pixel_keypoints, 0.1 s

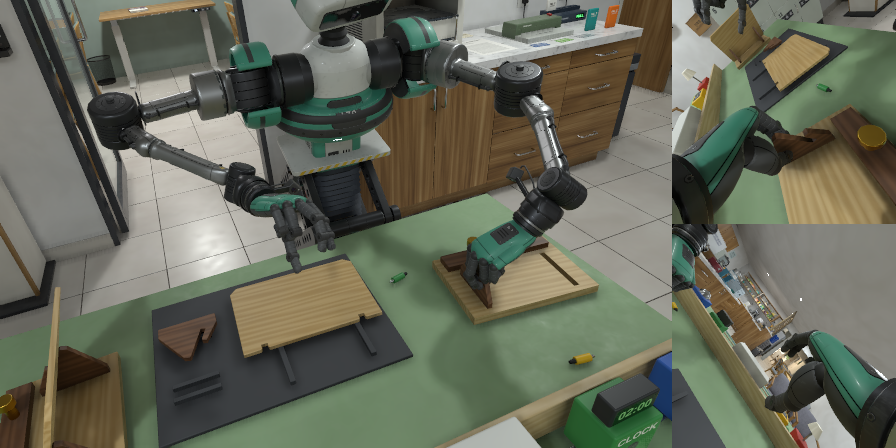R -42 49 753, 36 89 -27, 55 -44 -71, 75, tips 15 2 125, 24 92 126, 6 92 125, -10 40 66, -22 39 60. L 279 105 889, 2 79 61, 96 -18 20, 3, tips 13 -37 123, 23 -55 126, 5 -55 125, -10 -43 56, -22 -41 51. Base. Camera 665, -8 -83 -55

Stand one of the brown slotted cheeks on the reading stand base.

R450450498459563501490527496t500500500i500500500m500500500r500500499l500500499 L654516510647587510639589511t507463480i496521490m500519489r500501500l500500500 B500500500
